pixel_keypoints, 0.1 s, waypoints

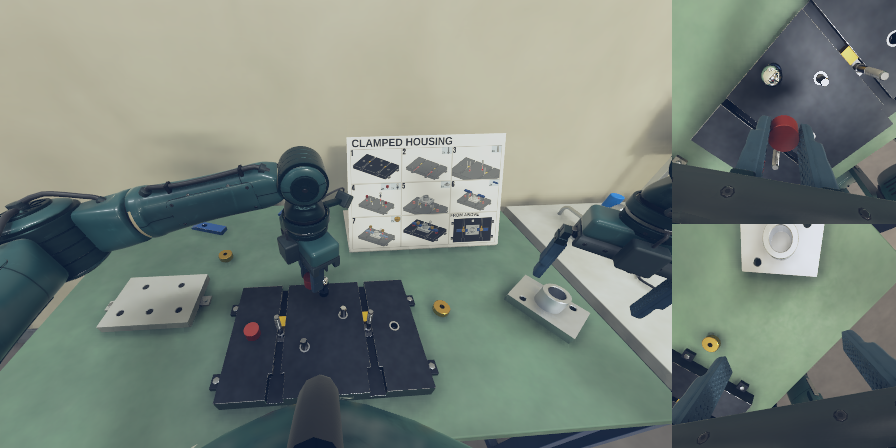R 380 95 379, 0 76 65, 81 38 -44, 110. L -44 99 456, 0 77 64, 56 53 -64, 27. Base. Head -3 40. Camera 503, 0 -77 -64

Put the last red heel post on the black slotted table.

R813502499698562499806625500 L522513456522594483514583446 B501500500
